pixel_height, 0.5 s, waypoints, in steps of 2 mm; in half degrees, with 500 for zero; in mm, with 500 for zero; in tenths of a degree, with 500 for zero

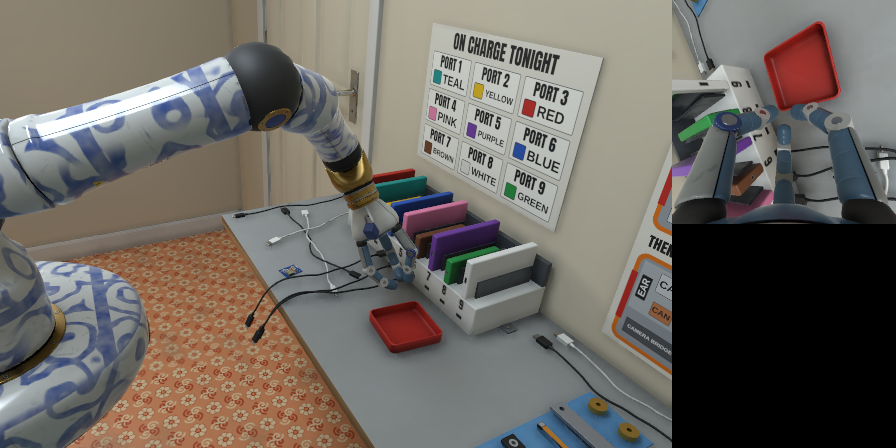R 134 511 751, 46 84 -30, -71 55 45, 18, tips 0 -17 147, 15 8 147, -15 9 147. Base. Camera 1367, 2 47 88, 100 -4 0

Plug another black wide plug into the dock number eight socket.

R368243443519550517500t500500500i500500500m500499500 B500500500
